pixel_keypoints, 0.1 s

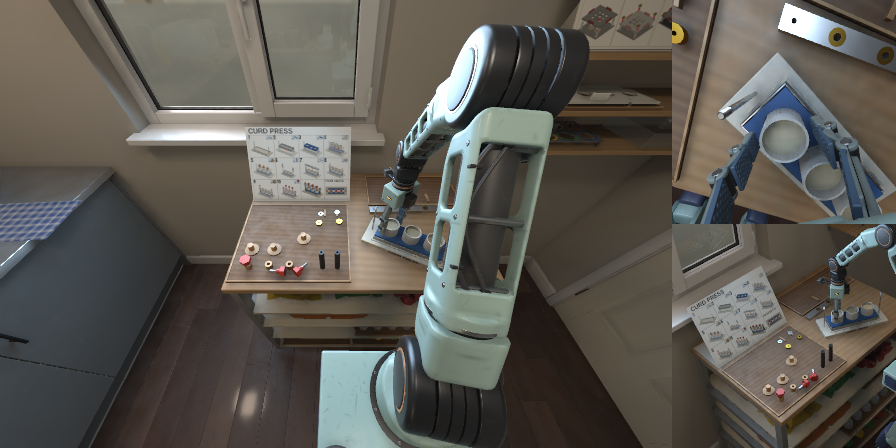R 196 2 793, 0 65 76, 81 -44 38, 72. Base. Camera 1561, 0 -65 -76

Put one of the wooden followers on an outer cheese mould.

R561459492544506493563489494 B500500500
